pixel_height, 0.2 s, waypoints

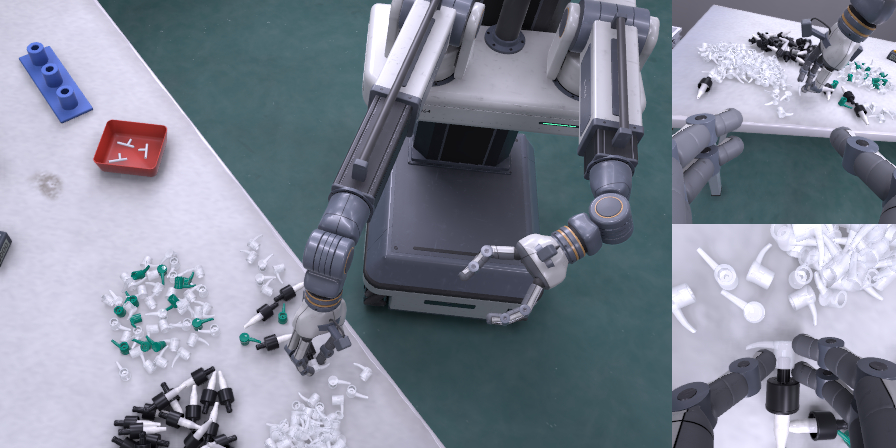R 18 1161 474, -6 95 -31, -84 -22 -49, 11, tips 0 -14 145, 12 14 147, -12 13 146. L 292 1043 543, -83 38 -41, -49 -16 86, 65, tips 0 44 146, 12 -39 146, -12 -39 146. Camera 1208, 4 84 54, 100 -5 0

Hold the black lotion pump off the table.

R313352077502514489489t500504499i500495498m500497499 L447292178521491505493t500499500i500505500m500505500
